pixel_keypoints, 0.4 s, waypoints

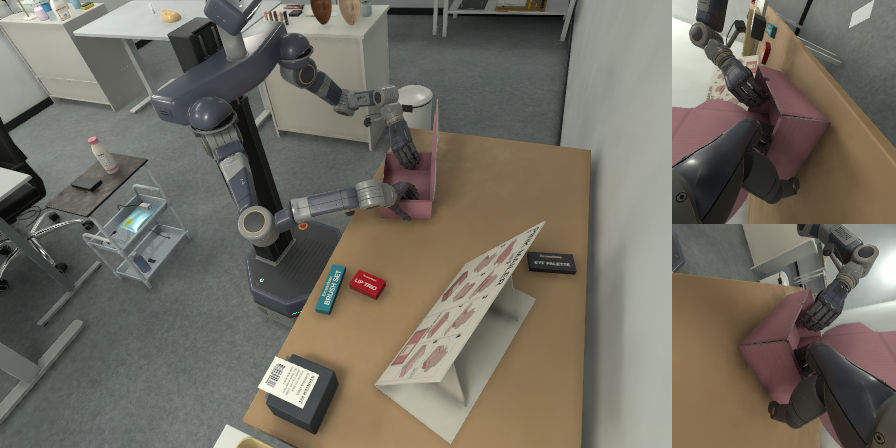R 221 -43 1214, 65 55 54, 10 -75 65, 43, tips 15 18 124, 21 76 125, 4 76 125, -13 77 122, -27 78 110. L 261 -220 1373, 62 64 45, 24 -70 67, 43, tips 15 -18 124, 21 -76 125, 4 -76 125, -12 -76 122, -27 -79 110. Base. Camera 1694, -13 -68 -72

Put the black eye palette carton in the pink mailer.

R550437494570483499570464494t500500500i500500500m500500500r500500500l500500500 L555362491574395491572409496t500500500i500500500m500500500r500500500l500500500 B500500500
